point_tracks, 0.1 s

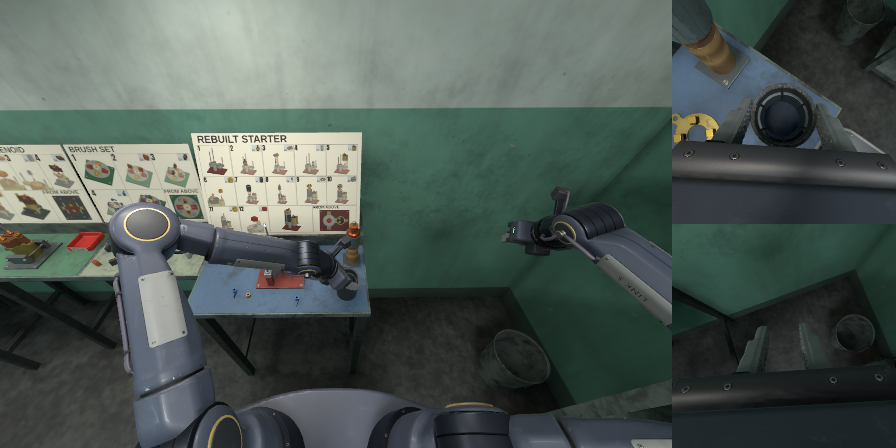R 474 43 651, 15 18 97, 97 18 -18, 33. L 38 166 768, 49 38 79, 51 61 -61, 68. Base. Head 0 45. Camera 749, 0 -71 -71
0: (544.9, 232.9, 0.534)
1: (502.9, 237.3, 0.656)
2: (525.1, 241.2, 0.646)
10: (327.4, 267.2, 0.674)
11: (355.0, 287.0, 0.741)
12: (339.9, 266.1, 0.795)
base: (0.000, 0.000, 0.000)
head: (0.002, 0.786)

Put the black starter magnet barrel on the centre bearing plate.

0: (544.9, 232.9, 0.534)
1: (503.0, 237.3, 0.656)
2: (525.1, 241.2, 0.646)
10: (327.7, 260.8, 0.653)
11: (355.2, 280.3, 0.723)
12: (341.4, 261.7, 0.770)
